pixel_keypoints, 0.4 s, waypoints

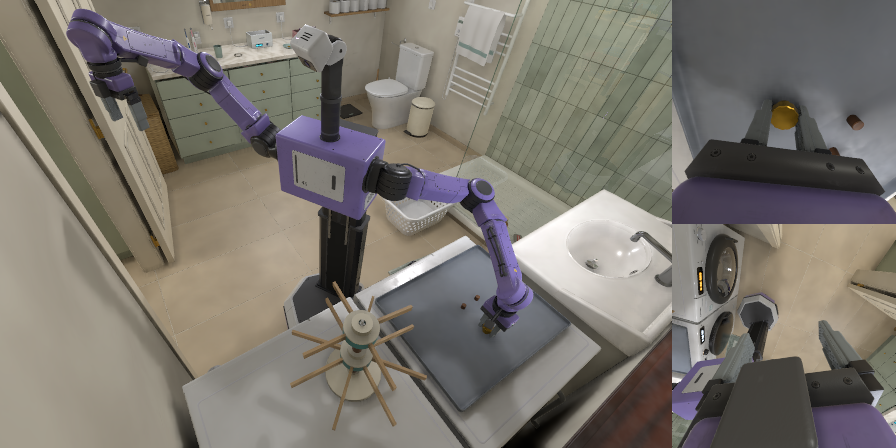R -558 -281 882, -4 71 70, -88 -35 31, 94. L 510 348 1095, -3 71 70, -53 -61 59, 35. Base. Camera 1022, 4 -71 -70

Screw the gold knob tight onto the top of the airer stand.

R274275500 L667620485647641484658657489 B500500500
